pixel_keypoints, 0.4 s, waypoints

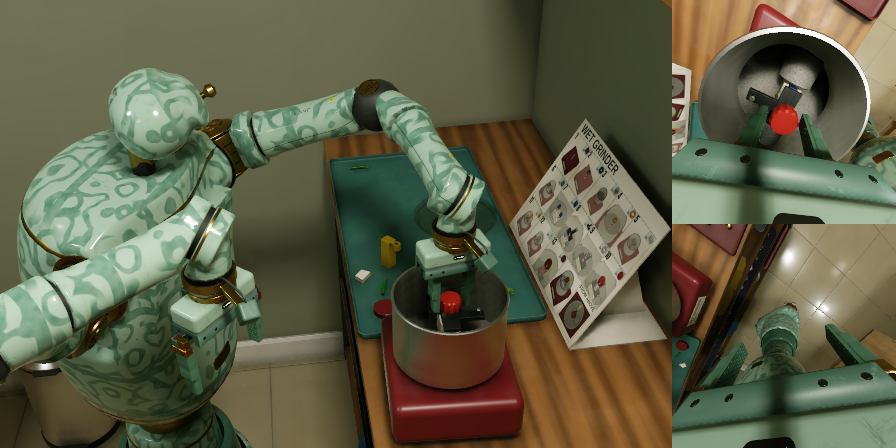R -150 182 1097, 7 82 56, -60 49 -64, 110. L 191 127 1336, 4 82 56, -96 19 -20, 45. Base. Camera 1091, -6 -82 -57

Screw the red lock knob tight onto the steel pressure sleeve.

R376596500420657501356741500 L615525500609630486617594514 B500500500
